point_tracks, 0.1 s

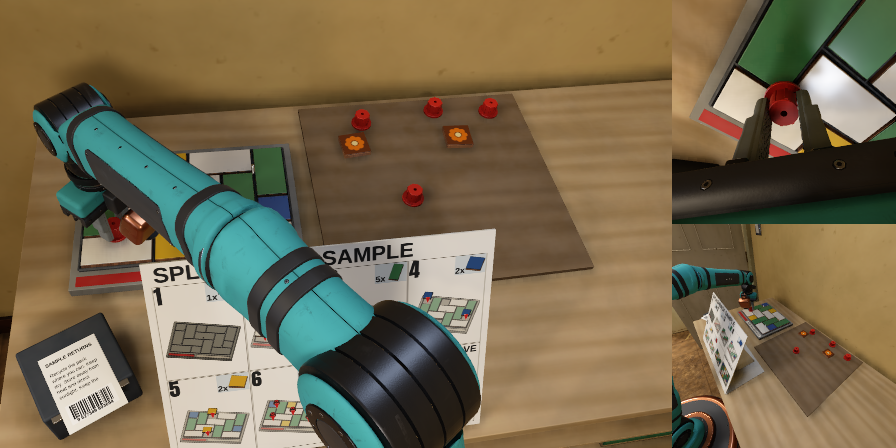R -347 3 1002, -6 59 80, 54 -66 53, 25. Base. Camera 884, 6 -59 -81
0: (94.9, 174.7, 0.906)
1: (102.7, 234.3, 0.991)
2: (123.4, 215.4, 1.014)
base: (0.000, 0.000, 0.000)

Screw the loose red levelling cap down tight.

0: (94.5, 174.6, 0.906)
1: (98.9, 237.4, 0.986)
2: (126.5, 212.1, 1.018)
